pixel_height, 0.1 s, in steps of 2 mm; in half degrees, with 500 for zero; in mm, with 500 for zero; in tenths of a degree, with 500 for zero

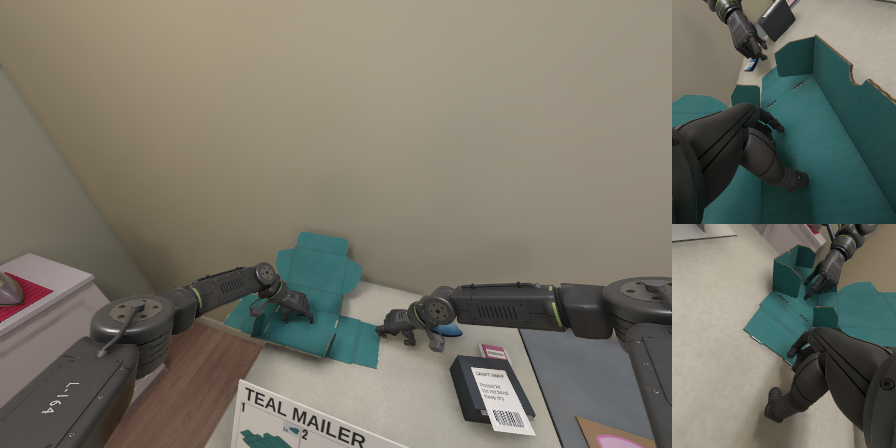R 164 620 342, 8 100 -3, -93 9 35, 30, tips 13 10 92, 13 68 92, 5 37 63, -8 33 55, -18 33 50. L -116 638 415, 0 100 0, -100 0 3, 44, tips 14 -1 104, 13 -78 105, 5 -37 62, -8 -33 55, -18 -33 50. Base. Camera 1451, 0 55 83, 100 0 0

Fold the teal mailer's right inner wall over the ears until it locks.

R387340413503500507497t500503498i500499500m500500500r500500499l500500500 L298322402500500502498t502499500i499503501m500500500r500500500l500500499 B500500500
